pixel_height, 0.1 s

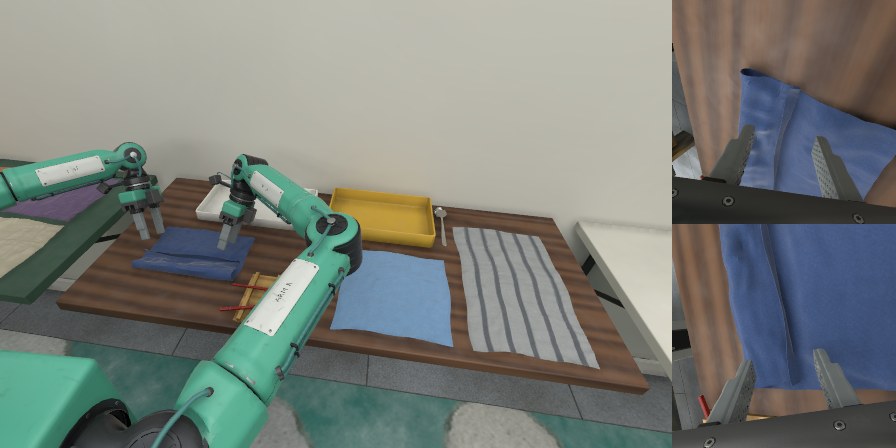R -272 635 714, -34 87 -35, 13 42 90, 55. L -486 636 745, 23 87 -44, 15 41 90, 55. Base. Camera 698, 2 62 78, 100 -4 0

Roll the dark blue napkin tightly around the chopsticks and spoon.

R219241070513501501500 L152232071511499496500 B500500500
